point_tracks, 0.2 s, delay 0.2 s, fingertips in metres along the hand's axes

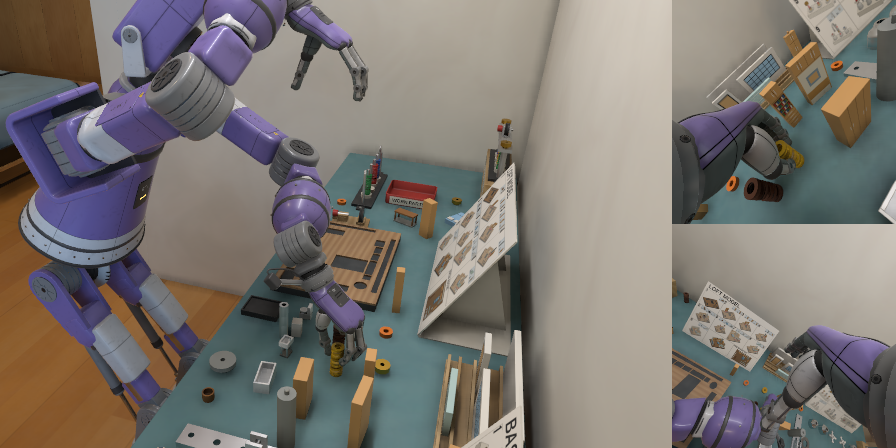R -14 -241 974, -6 88 47, 96 17 -21, 96, tips 15 -12 123, 21 106 124, 4 106 125, -13 107 122. L 2 243 1039, -6 88 47, -85 -29 43, 20, tips 15 -30 124, 24 -64 125, 6 -65 124, -10 -40 65. Base. Camera 1552, 6 -88 -47
0: (330.4, 14.6, 0.917)
1: (295.8, 82.6, 0.986)
2: (358.9, 90.6, 0.961)
3 thumb: (0.015, -0.012, 0.123)
4 index: (0.021, 0.106, 0.124)
5 middle: (0.004, 0.106, 0.125)
6 ring: (-0.013, 0.107, 0.122)
10: (339.8, 300.4, 0.982)
11: (327.0, 348.2, 1.048)
12: (345.1, 356.4, 1.030)
13 thumb: (0.015, -0.030, 0.124)
14 index: (0.024, -0.064, 0.125)
15 middle: (0.006, -0.065, 0.124)
16 ring: (-0.010, -0.040, 0.065)
base: (0.000, 0.000, 0.000)

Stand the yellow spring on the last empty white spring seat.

0: (330.2, 14.6, 0.917)
1: (295.6, 82.6, 0.986)
2: (358.7, 90.6, 0.961)
10: (339.8, 300.3, 0.982)
11: (331.4, 350.1, 1.043)
12: (340.7, 354.2, 1.034)
13 thumb: (0.020, -0.068, 0.105)
14 index: (0.021, -0.043, 0.117)
15 middle: (0.005, -0.045, 0.116)
16 ring: (-0.010, -0.040, 0.063)
